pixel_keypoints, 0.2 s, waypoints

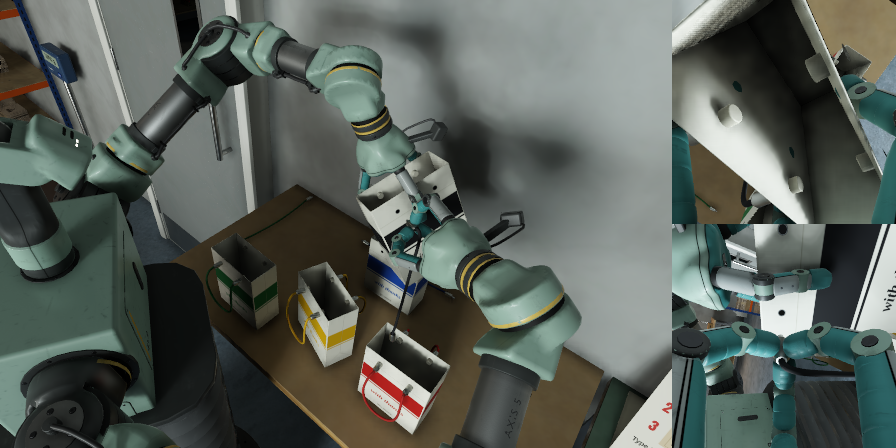R 115 2 641, -34 -36 87, -2 93 38, 6, tips 0 -12 133, 8 4 132, -11 6 132. L 121 -41 748, 41 70 59, 34 48 -81, 76, tips 0 52 147, 38 -22 147, -36 -20 146. Base. Camera 1801, 6 -73 -68

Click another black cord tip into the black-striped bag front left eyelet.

R622552500576486499574514502t500518486i478488478m523486478 L547380484582480492561450478t500490499i499505499m504507499 B500500500
